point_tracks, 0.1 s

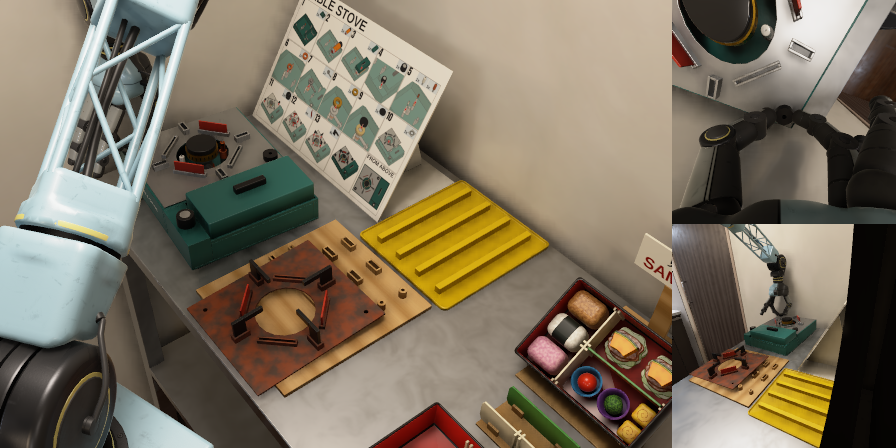R -376 -163 1465, -1 74 67, -60 54 -60, 20, tips 0 -23 175, 30 113 166, 0 21 177, -30 114 166. Camera 969, 1 -74 -68
0: (121.9, 80.1, 1.384)
1: (141.1, 130.6, 1.477)
2: (124.9, 140.8, 1.453)
3: (0.000, -0.023, 0.175)
4: (0.030, 0.113, 0.166)
5: (0.000, 0.021, 0.177)
6: (-0.030, 0.114, 0.166)

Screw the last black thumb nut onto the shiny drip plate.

0: (121.4, 79.9, 1.384)
1: (139.2, 133.1, 1.470)
2: (126.4, 137.7, 1.459)
3: (0.000, -0.013, 0.172)
4: (0.030, 0.105, 0.171)
5: (0.000, 0.006, 0.172)
6: (-0.030, 0.105, 0.171)
